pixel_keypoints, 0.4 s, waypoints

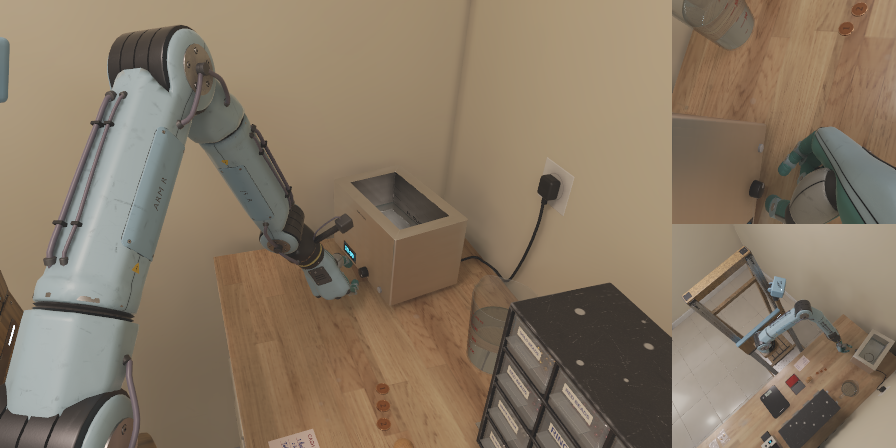R 31 104 1147, 38 -2 93, 31 94 -11, 14, tips 15 27 124, 16 67 125, 7 44 66, -10 41 58, -22 40 52. Camera 785, 1 -83 -55

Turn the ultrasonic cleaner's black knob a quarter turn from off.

R452560450484546453495584437t499482500i499519500m500499508r500499506l501498506
